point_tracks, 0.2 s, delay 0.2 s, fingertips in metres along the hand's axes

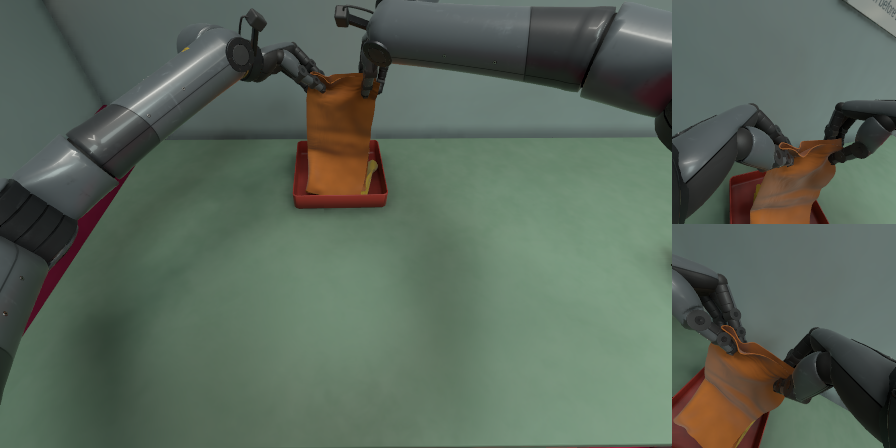R 59 -276 630, -14 60 79, 1 -80 60, 0, tips 16 35 124, 24 50 125, 6 50 125, -13 48 121. L -34 -285 632, 79 40 46, -6 80 -60, 0, tips 16 -40 125, 24 -52 126, 6 -53 126, -13 -48 121. Base. Head 0 49. Camera 536, 0 -66 -75
0: (379.0, 19.6, 0.535)
1: (364.5, 88.5, 0.624)
2: (364.0, 83.2, 0.636)
3 thumb: (0.016, 0.035, 0.124)
4 index: (0.024, 0.050, 0.125)
5 middle: (0.006, 0.050, 0.125)
6 ring: (-0.013, 0.048, 0.121)
10: (265.4, 42.6, 0.577)
11: (317.9, 84.9, 0.626)
12: (318.8, 79.7, 0.638)
13 thumb: (0.016, -0.040, 0.125)
14 index: (0.024, -0.052, 0.126)
15 middle: (0.006, -0.053, 0.126)
16 ring: (-0.013, -0.048, 0.121)
base: (0.000, 0.000, 0.000)
head: (-0.001, 0.849)

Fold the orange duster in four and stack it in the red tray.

0: (379.1, 19.6, 0.535)
1: (364.6, 88.4, 0.624)
2: (364.2, 83.1, 0.636)
3 thumb: (0.019, 0.058, 0.115)
4 index: (0.023, 0.037, 0.119)
5 middle: (0.006, 0.042, 0.121)
6 ring: (-0.012, 0.048, 0.121)
10: (264.7, 42.6, 0.577)
11: (317.3, 84.9, 0.627)
12: (318.2, 79.7, 0.639)
13 thumb: (0.019, -0.065, 0.114)
14 index: (0.023, -0.037, 0.119)
15 middle: (0.006, -0.044, 0.121)
